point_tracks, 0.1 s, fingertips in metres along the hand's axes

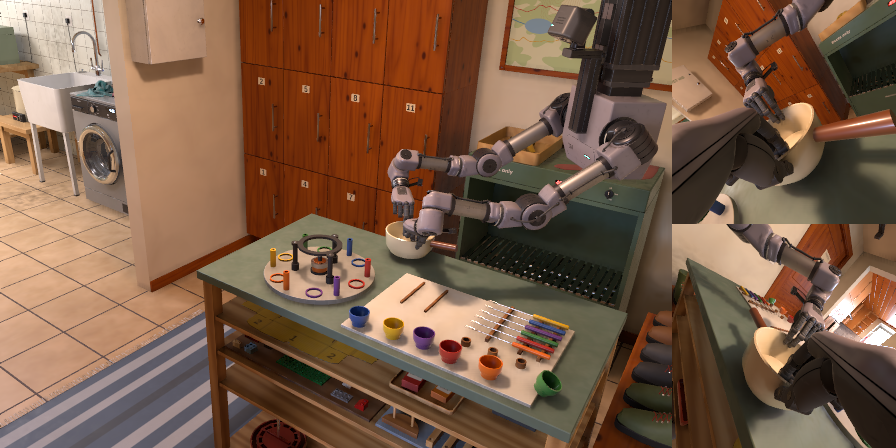R 256 1 2100, -1 99 11, 7 11 -99, 0, tips 14 41 123, 21 53 125, 5 55 126, -12 42 56, -28 39 51. L 272 70 1951, -7 74 67, 12 67 -73, 0, tips 15 -42 123, 21 -56 125, 5 -56 125, -12 -41 57, -27 -38 53. Base. Camera 931, 3 -91 -41
0: (406.7, 190.1, 2.086)
1: (405.5, 223.1, 2.110)
2: (406.5, 223.7, 2.090)
3 thumb: (0.014, 0.041, 0.123)
4 index: (0.021, 0.053, 0.125)
5 middle: (0.005, 0.055, 0.126)
6 ring: (-0.012, 0.042, 0.056)
7 little: (-0.028, 0.039, 0.051)
10: (422.3, 217.2, 1.871)
11: (417.0, 246.0, 1.944)
12: (415.7, 241.9, 1.958)
13 thumb: (0.015, -0.042, 0.123)
14 index: (0.021, -0.056, 0.125)
15 middle: (0.005, -0.056, 0.125)
16 ring: (-0.012, -0.041, 0.057)
17 little: (-0.027, -0.038, 0.053)
base: (0.000, 0.000, 0.000)

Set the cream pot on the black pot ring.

0: (406.1, 178.9, 2.067)
1: (404.8, 212.3, 2.090)
2: (405.9, 212.9, 2.071)
3 thumb: (0.021, 0.076, 0.103)
4 index: (0.019, 0.032, 0.115)
5 middle: (0.005, 0.036, 0.114)
6 ring: (-0.011, 0.041, 0.057)
7 little: (-0.027, 0.039, 0.051)
10: (422.2, 204.7, 1.851)
11: (416.9, 234.3, 1.924)
12: (415.5, 230.2, 1.939)
13 thumb: (0.021, -0.077, 0.103)
14 index: (0.020, -0.037, 0.116)
15 middle: (0.005, -0.038, 0.114)
16 ring: (-0.011, -0.041, 0.057)
17 little: (-0.027, -0.039, 0.051)
